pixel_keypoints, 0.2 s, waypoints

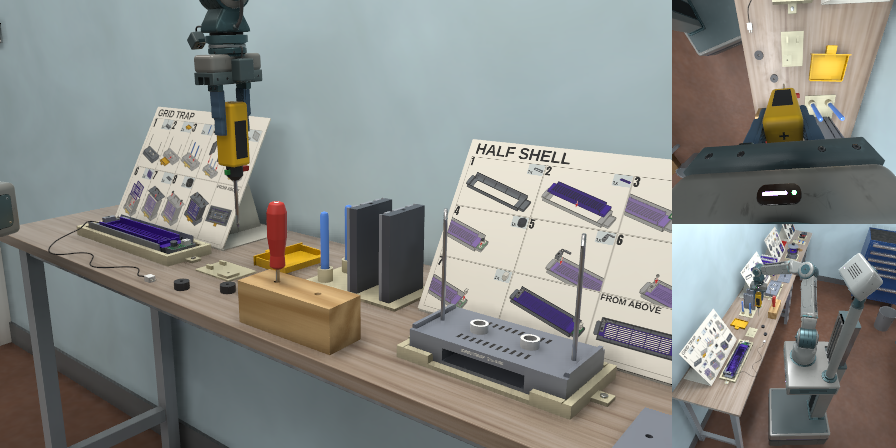R -177 -166 1206, 3 97 26, 63 -22 74, 42. Base. Camera 442, -1 -96 -26

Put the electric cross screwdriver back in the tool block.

R413242459406357463428352457 B500500500
